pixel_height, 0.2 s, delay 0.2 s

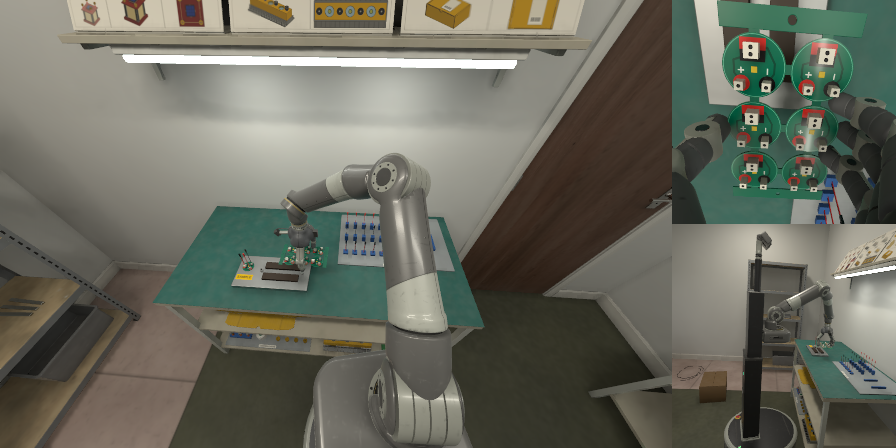R -134 774 574, 0 100 0, 6 0 100, 102, tips 0 -64 176, 30 50 178, 0 62 178, -30 49 178. Base. Head -7 46. Camera 895, 0 72 70, 100 0 0

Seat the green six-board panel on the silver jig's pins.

R283261101500499501485t500518500i500490499m500492501r500490499 B500500500
